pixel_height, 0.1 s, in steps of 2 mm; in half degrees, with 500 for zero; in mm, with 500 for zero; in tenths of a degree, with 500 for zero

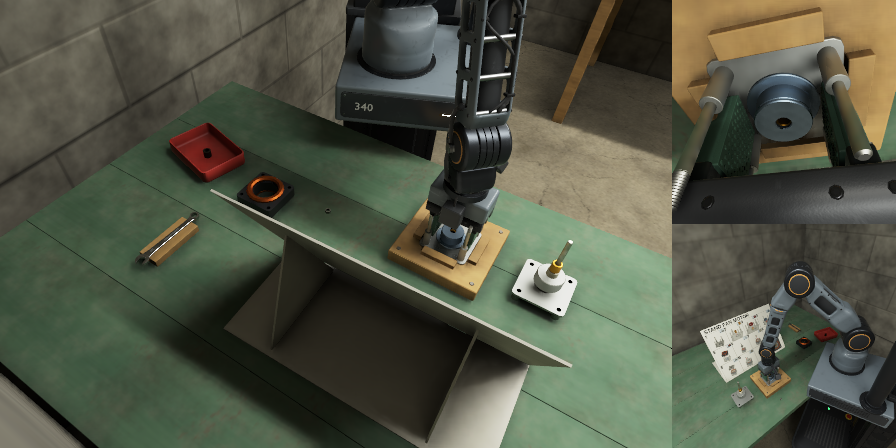R 207 619 541, 0 100 -1, 83 0 -55, 52. Base. Camera 1465, 1 74 67, 100 -1 0

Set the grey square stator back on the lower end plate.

R453228427500500500500 B500500500
